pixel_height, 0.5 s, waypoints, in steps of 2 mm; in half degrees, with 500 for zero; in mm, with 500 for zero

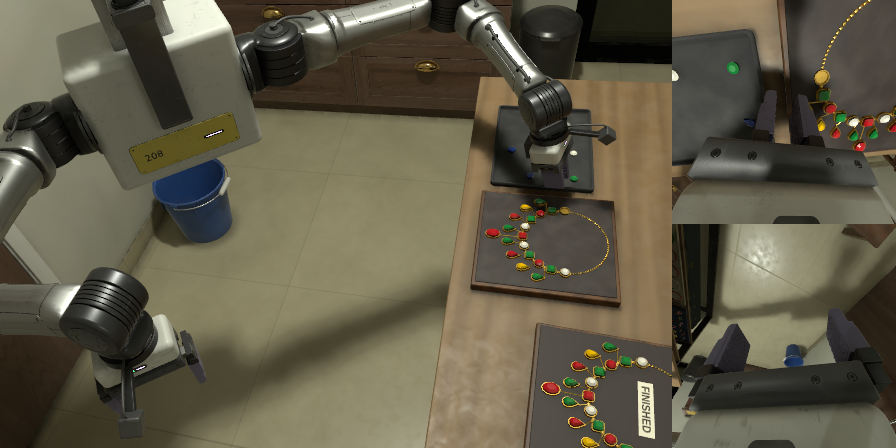R -323 688 367, 0 100 0, -92 0 -40, 94. L 334 877 868, 23 96 -13, -50 0 -87, 20. Camera 1742, -9 74 67, 99 13 0

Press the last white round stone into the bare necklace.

R159382527 L580142426
